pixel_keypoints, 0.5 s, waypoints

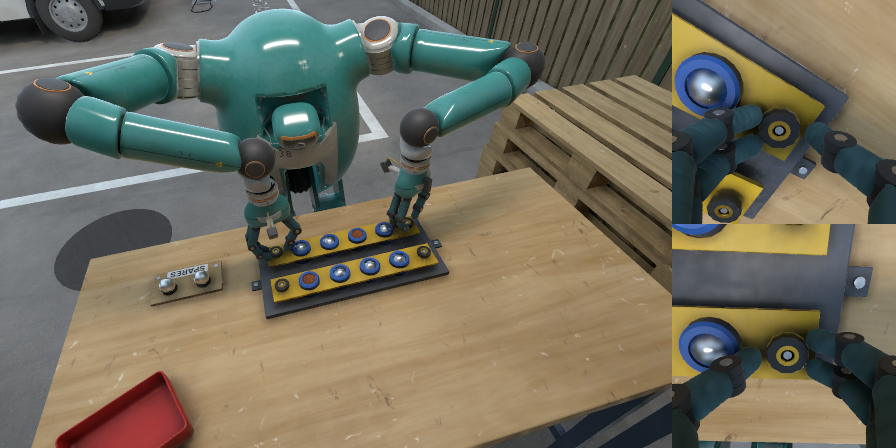R -131 53 798, 5 72 70, -94 26 -20, 30, tips 0 -24 145, 12 23 147, -12 23 147. L 169 -13 840, 6 71 70, 73 -51 46, 30, tips 0 24 146, 12 -23 147, -12 -23 147. Base. Camera 1493, -5 -71 -70

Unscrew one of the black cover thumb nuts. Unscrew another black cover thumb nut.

R430475502446533498435537505t500526489i500479492m500478492 L576429502574487496567495509t500475490i500520493m500520493 B500500500
